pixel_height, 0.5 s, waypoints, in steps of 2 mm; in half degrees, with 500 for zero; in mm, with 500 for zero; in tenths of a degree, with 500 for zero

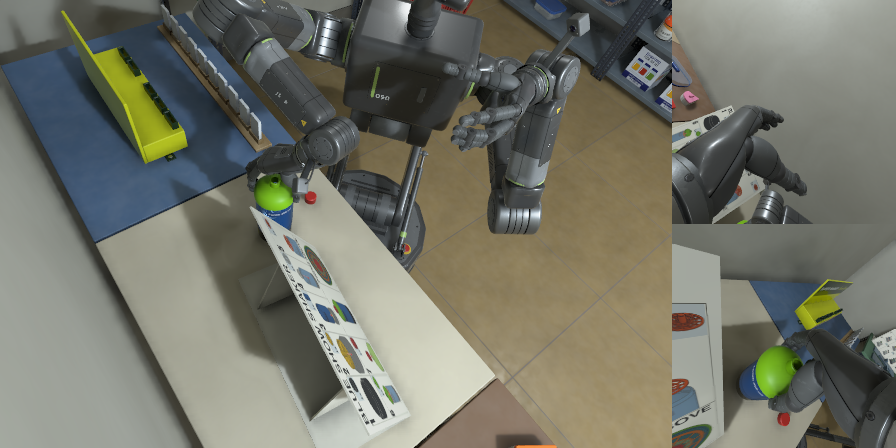R -40 786 575, -1 100 -1, -93 0 37, 79, tips 10 1 124, 25 95 125, 6 96 124, -10 42 56, -22 42 51. L 223 427 503, -99 -9 -4, -4 2 100, 96, tips 15 12 123, 21 -106 124, 4 -106 125, -13 -107 122, -28 -104 102. Base. Camera 1723, 10 84 54, 99 -11 0

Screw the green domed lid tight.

R274194462500550499485t508540496i497479501m499479499r500500501l500500500 L456095648500500500500 B500500500
